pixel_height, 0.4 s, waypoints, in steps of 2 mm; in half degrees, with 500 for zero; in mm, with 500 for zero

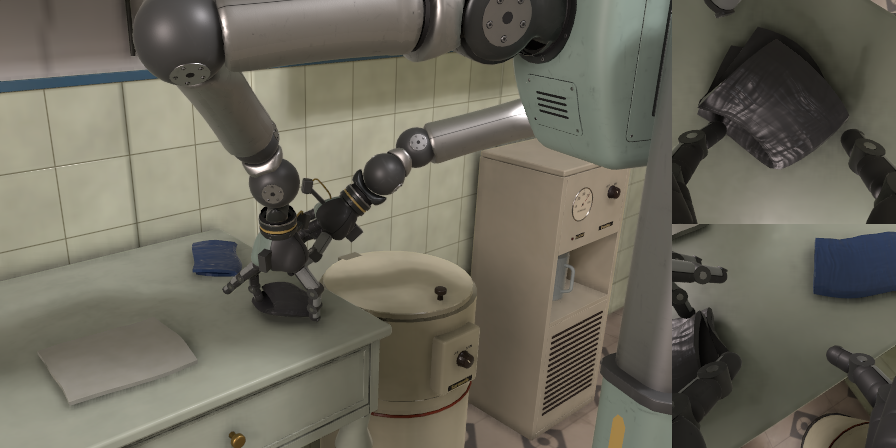R -82 493 1162, -74 67 -11, -19 -4 98, 69, tips 0 -44 145, 23 100 132, 0 42 147, -23 103 129. L -85 516 1019, 3 98 21, 88 7 -47, 94, tips 0 57 145, 23 -103 129, 0 -55 146, -23 -103 129. Camera 1393, 0 34 94, 100 0 0

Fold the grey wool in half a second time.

R283263446500500500501t500500500i500503497m500500500r500500500 L285302439500500500501t500500500i500500500m500500500r500501500
